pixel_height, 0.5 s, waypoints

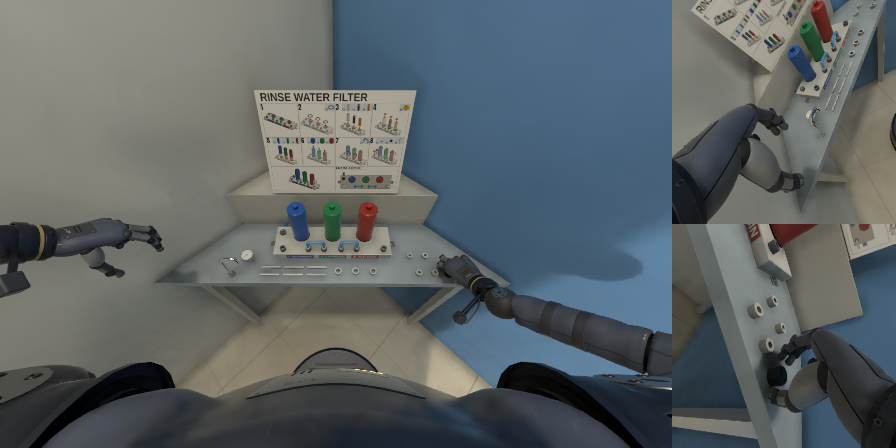R 387 716 302, 28 89 36, -55 -16 82, 42, tips 15 18 125, 24 75 126, 7 76 125, -10 40 66, -21 39 59. L -443 454 224, 0 100 1, -62 0 -79, 68, tips 15 -5 124, 24 -89 126, 6 -88 125, -10 -40 66, -22 -39 60. Base. Head 0 55. Camera 736, 0 82 57, 100 0 0

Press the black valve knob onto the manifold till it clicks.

R449271020500500500483t500509500i500490500m500492500r500500500l500500500 L137257282500500500499i501500500m500499500r500500499l500500499 B500500500
